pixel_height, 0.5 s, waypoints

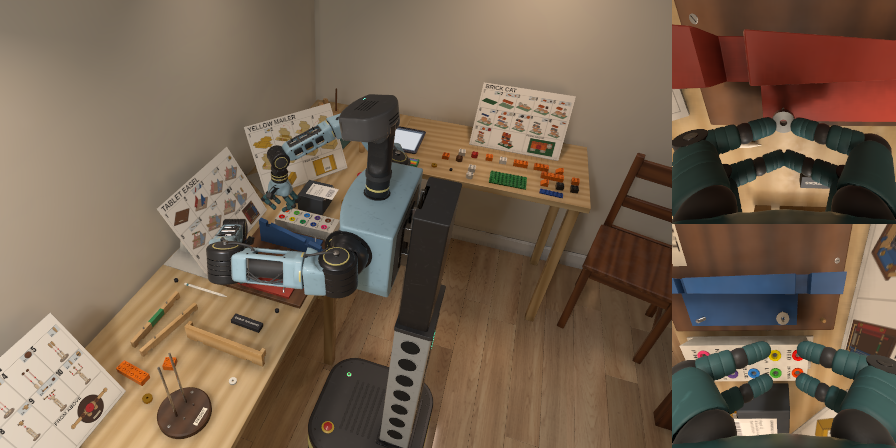R -186 1091 1408, -1 100 -1, -94 0 35, 22, tips 19 -19 109, 19 19 109, -19 19 109, -19 -19 109. L -294 1166 1117, 0 100 0, 94 0 -35, 11, tips 19 13 108, 19 -14 108, -19 -5 108, -19 6 108. Base. Camera 1212, 1 64 77, 100 -1 0

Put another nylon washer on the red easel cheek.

R281208121500500500501t500500500i500500500m500499500r500500500 L242282031500500500489t500495497i500509494m500507495r500493495 B500500500
